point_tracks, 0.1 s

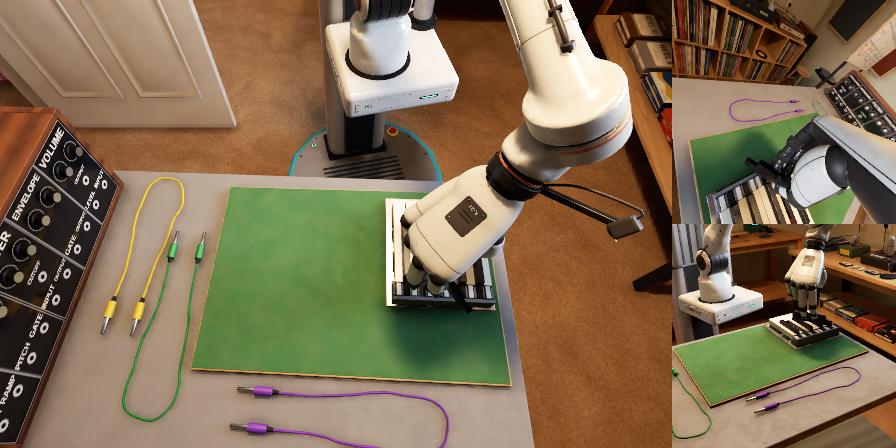R 169 75 598, 11 38 92, -84 53 -12, 6, tips 21 52 176, 33 80 178, 9 79 178, -14 60 79, -31 60 72. Camera 1545, -3 -48 -88
0: (457.9, 246.3, 0.488)
1: (450.3, 267.1, 0.599)
2: (436.9, 276.2, 0.596)
3: (0.021, 0.052, 0.176)
4: (0.033, 0.080, 0.178)
5: (0.009, 0.079, 0.178)
6: (-0.014, 0.060, 0.079)
7: (-0.031, 0.060, 0.072)

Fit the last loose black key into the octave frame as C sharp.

0: (441.9, 232.6, 0.501)
1: (440.8, 255.5, 0.611)
2: (428.8, 259.6, 0.612)
3: (0.023, 0.067, 0.171)
4: (0.032, 0.073, 0.176)
5: (0.009, 0.073, 0.175)
6: (-0.015, 0.060, 0.079)
